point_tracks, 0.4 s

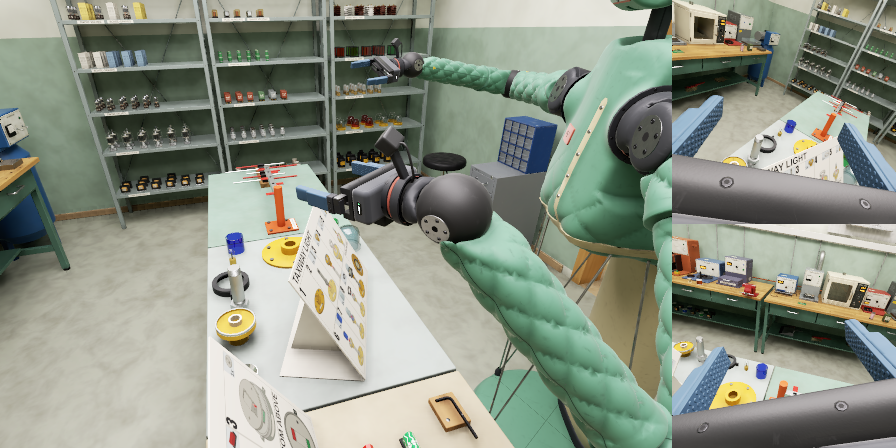R 91 -523 1316, -90 28 -34, -43 -70 57, 110. L -5 -69 594, -70 -25 67, 70 -40 59, 110. Base. Camera 1474, -2 -89 -46
0: (390.5, 67.5, 1.357)
1: (370.1, 81.5, 1.280)
2: (352.6, 63.5, 1.353)
10: (393.5, 194.5, 0.514)
11: (359.6, 166.3, 0.632)
12: (300.5, 193.7, 0.556)
base: (0.000, 0.000, 0.000)

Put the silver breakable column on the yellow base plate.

0: (390.0, 67.8, 1.359)
1: (369.6, 81.8, 1.282)
2: (352.1, 63.8, 1.355)
10: (392.1, 194.5, 0.515)
11: (358.6, 166.3, 0.634)
12: (299.5, 193.7, 0.557)
base: (0.048, -0.065, -0.001)
